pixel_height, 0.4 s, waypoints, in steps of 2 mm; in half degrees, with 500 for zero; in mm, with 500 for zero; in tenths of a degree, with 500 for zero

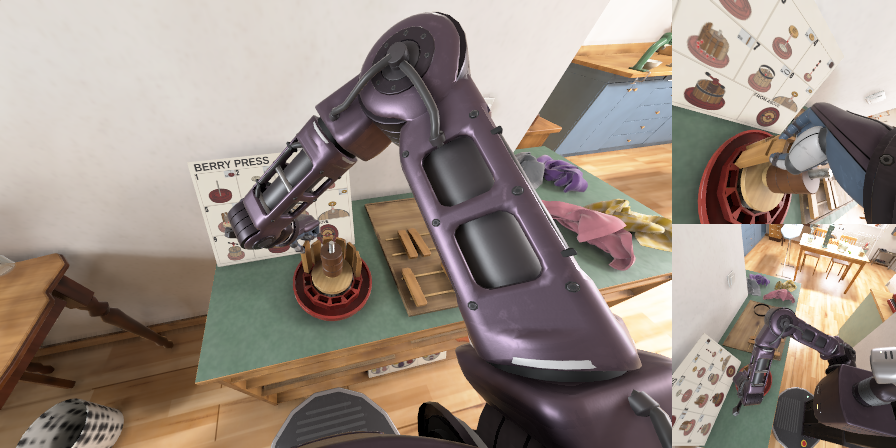R -74 419 320, 15 99 -2, 32 -3 95, 8, tips 13 26 104, 13 58 106, 5 37 56, -8 36 49, -18 34 45. Base. Camera 1379, 0 74 68, 100 0 0

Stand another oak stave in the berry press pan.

R304245477501501499492t501507498i501494499m500501500r500500499l500500500 B500499500
